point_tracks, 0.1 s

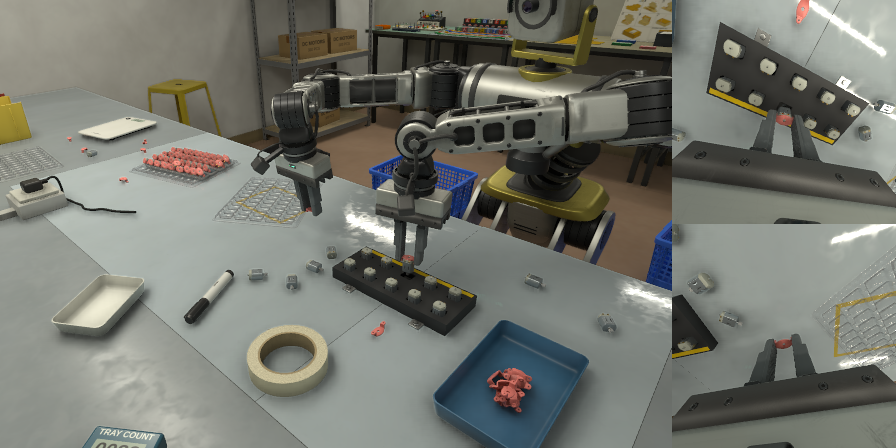R -51 -35 933, 14 80 58, -73 -31 60, 23. L 125 52 777, 2 88 48, -87 -23 44, 23. Base. Camera 486, -2 -88 -48
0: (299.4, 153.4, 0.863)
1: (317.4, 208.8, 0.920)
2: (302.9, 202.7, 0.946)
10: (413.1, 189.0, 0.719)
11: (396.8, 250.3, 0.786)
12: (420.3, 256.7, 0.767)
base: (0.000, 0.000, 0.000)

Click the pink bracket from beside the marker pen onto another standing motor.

0: (299.3, 153.6, 0.863)
1: (313.5, 207.4, 0.927)
2: (306.5, 204.5, 0.939)
10: (412.5, 188.4, 0.719)
11: (401.8, 252.8, 0.777)
12: (413.9, 253.2, 0.775)
